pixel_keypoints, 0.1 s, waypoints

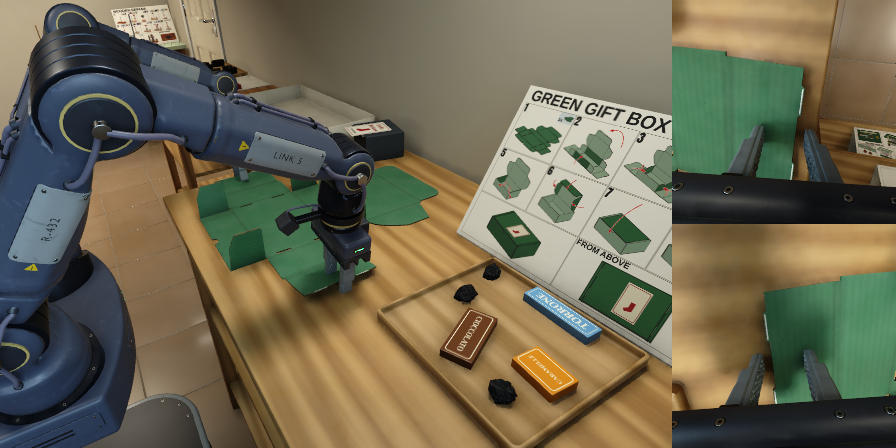R 4 89 745, -3 77 63, -49 -56 66, 40. L -248 -131 1139, 14 92 37, -47 -27 84, 41. Base. Camera 478, -6 -85 -52

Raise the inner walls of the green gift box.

R501492508508590507491556507 L394357495402422495409428496 B500501500
